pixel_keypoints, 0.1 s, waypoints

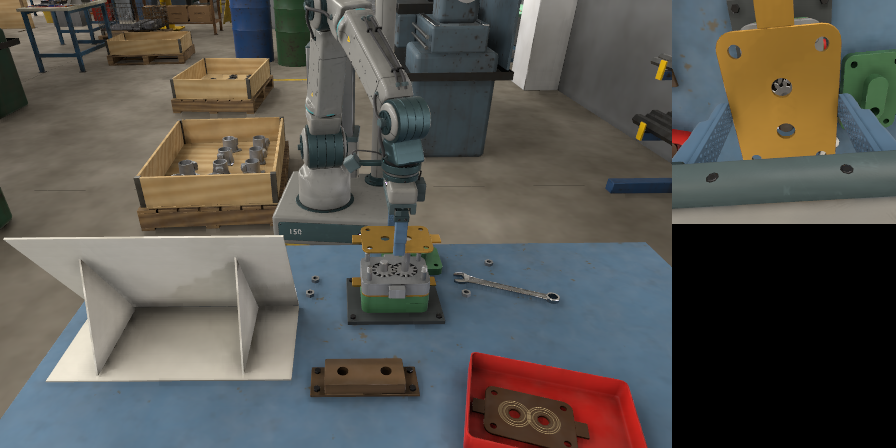R 114 20 891, 0 86 50, 0 -50 86, 92. Base. Camera 635, -1 -86 -51

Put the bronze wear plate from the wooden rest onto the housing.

R562436505561543511556500501 B499500500
